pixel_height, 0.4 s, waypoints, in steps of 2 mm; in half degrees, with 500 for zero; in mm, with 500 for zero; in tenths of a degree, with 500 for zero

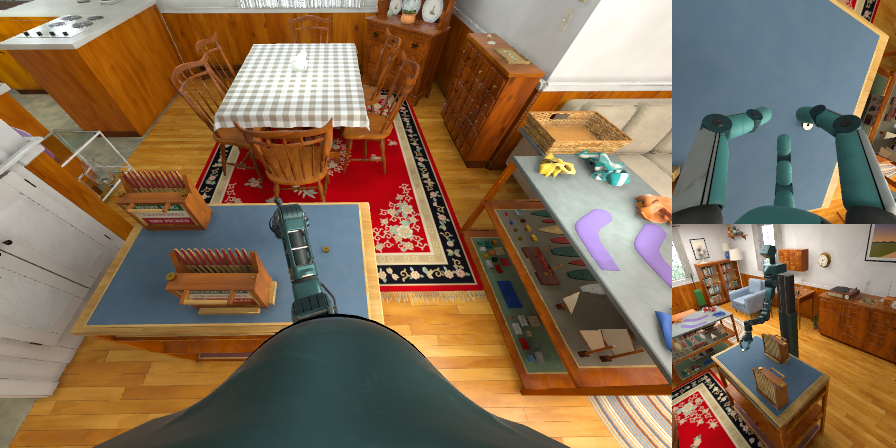R -133 725 485, 26 91 32, 95 -18 -25, 35, tips 0 -26 152, 22 13 152, -22 13 153. Base. Camera 1692, 0 81 59, 100 0 0

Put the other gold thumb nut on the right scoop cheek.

R314237478486552525501t500500500i500500500m500500500 B500500500
